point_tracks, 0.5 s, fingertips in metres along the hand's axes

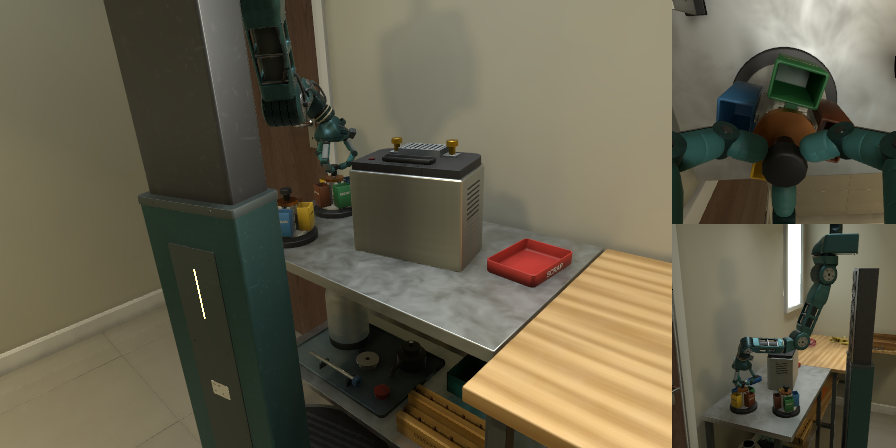R -5 -157 1361, 8 93 36, -98 14 -14, 29, tips 0 -22 136, 19 11 136, -21 12 136. Base. Camera 470, -9 -93 -36
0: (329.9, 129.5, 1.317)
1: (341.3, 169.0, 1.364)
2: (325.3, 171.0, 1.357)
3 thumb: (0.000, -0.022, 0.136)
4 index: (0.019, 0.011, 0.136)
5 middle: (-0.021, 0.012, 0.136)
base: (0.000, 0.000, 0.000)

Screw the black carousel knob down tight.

0: (329.6, 129.2, 1.318)
1: (339.2, 170.3, 1.349)
2: (327.2, 169.2, 1.374)
3 thumb: (0.000, -0.022, 0.134)
4 index: (0.018, 0.010, 0.135)
5 middle: (-0.019, 0.011, 0.135)
